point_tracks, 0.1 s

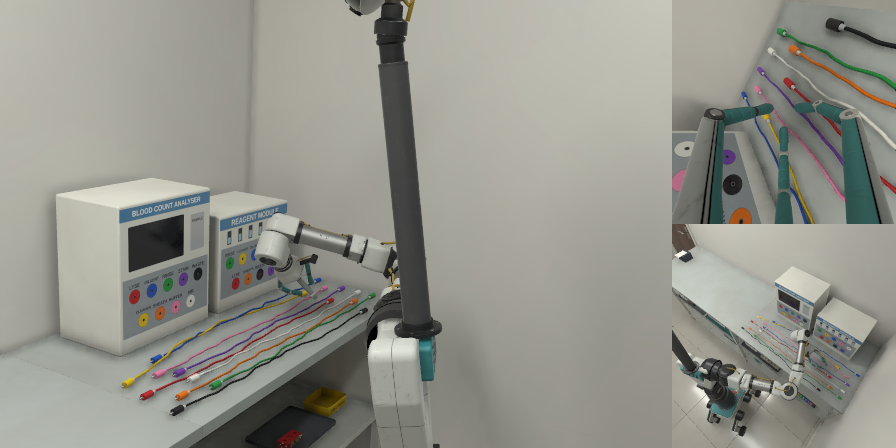R -85 199 2180, 30 45 84, -31 88 -36, 38, tips 0 -25 200, 22 13 199, -22 12 200. Base. Camera 1660, 6 -97 -23
0: (292.8, 273.5, 2.079)
1: (309.9, 280.3, 2.191)
2: (303.7, 297.9, 2.170)
3: (0.000, -0.025, 0.200)
4: (0.022, 0.013, 0.199)
5: (-0.022, 0.012, 0.200)
base: (0.000, 0.000, 0.000)

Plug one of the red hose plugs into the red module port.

0: (295.2, 273.1, 2.076)
1: (312.7, 280.1, 2.187)
2: (306.4, 297.7, 2.166)
